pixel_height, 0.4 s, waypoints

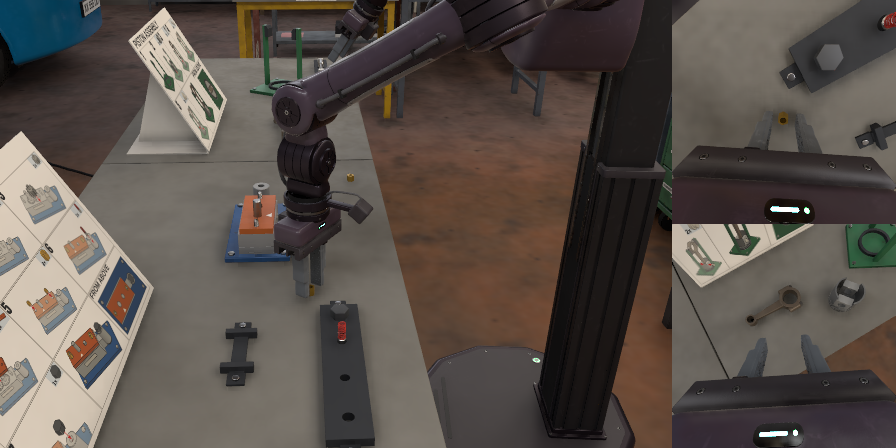R 6 375 1619, -50 84 22, 40 0 92, 45. L -39 555 873, 1 100 0, -54 0 -84, 30. Base. Camera 576, 0 46 89, 100 0 0

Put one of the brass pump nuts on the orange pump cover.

R337053200499500500500 L309285015500500500500 B500500500
